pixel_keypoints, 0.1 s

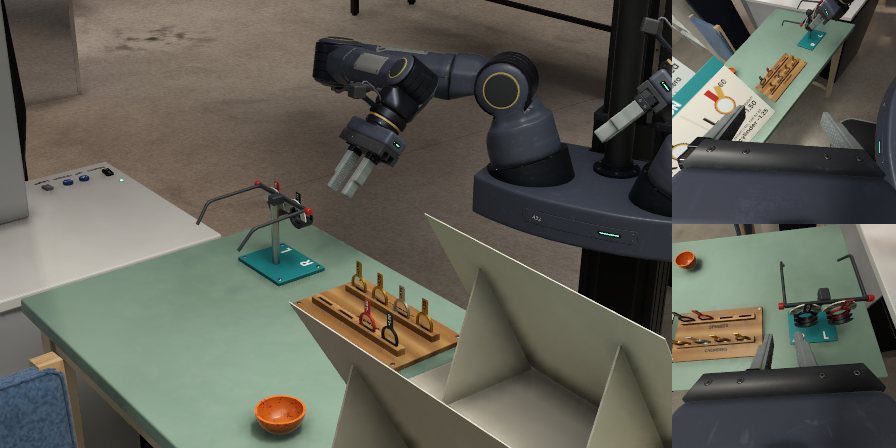R 11 -64 1902, -55 83 -8, -60 -33 73, 30. L 409 -138 1668, -75 60 27, 28 -9 96, 110. Camera 1686, -1 -91 -41

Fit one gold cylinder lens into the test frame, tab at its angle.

R562382485534477485516463485 L833288500
